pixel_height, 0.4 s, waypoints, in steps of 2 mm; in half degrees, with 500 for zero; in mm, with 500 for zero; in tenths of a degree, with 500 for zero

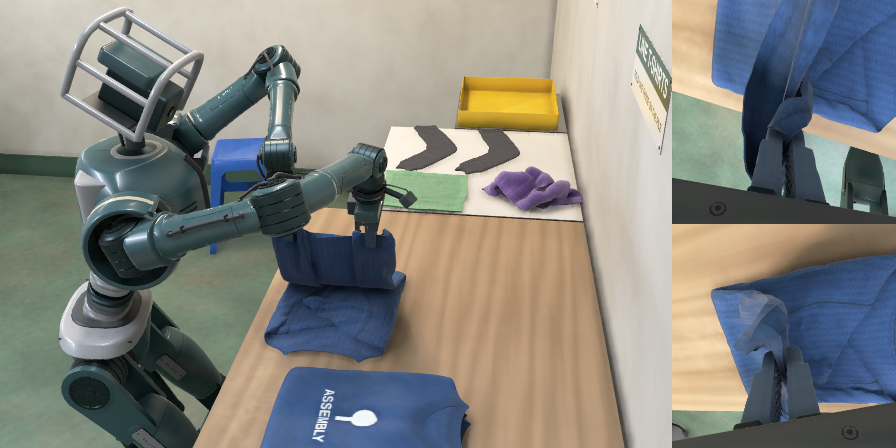R 55 834 1553, 4 97 25, -19 25 -95, 7. L -121 835 1590, 4 97 23, -18 23 -96, 5. Base. Camera 1836, -1 46 89, 100 2 0

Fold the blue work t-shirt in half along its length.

R370245496503500499499 L288239495503500499495 B500500500
